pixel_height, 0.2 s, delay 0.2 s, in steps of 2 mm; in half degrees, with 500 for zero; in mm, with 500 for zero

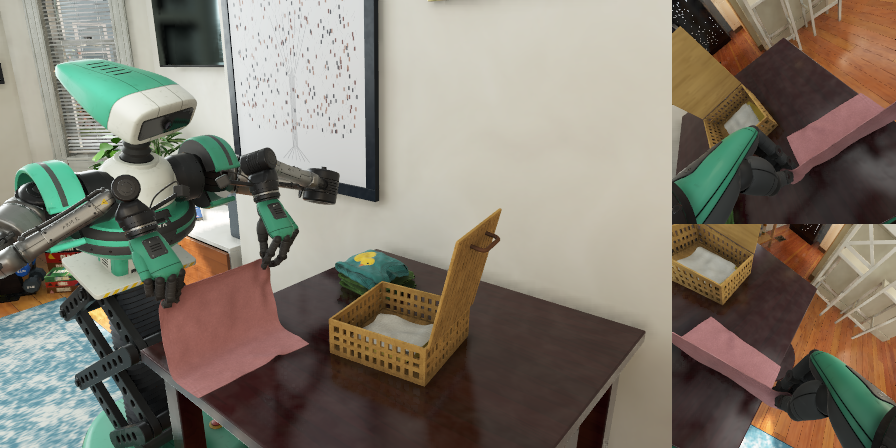R -331 447 910, -12 96 24, 69 26 -68, 0, tips 13 40 125, 24 48 125, 2 47 125, -10 43 56, -22 42 51. L -166 445 1078, -25 96 13, -67 -27 69, 0, tips 14 -41 125, 24 -49 125, 4 -48 126, -10 -43 56, -22 -42 51. Camera 1352, -1 32 95, 100 3 0

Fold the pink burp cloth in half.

R166304442504503505500t503520493i497492497m503492496r499500499l501499500 L263268443504503504500t503481492i497510496m501509495r500500500l500500500
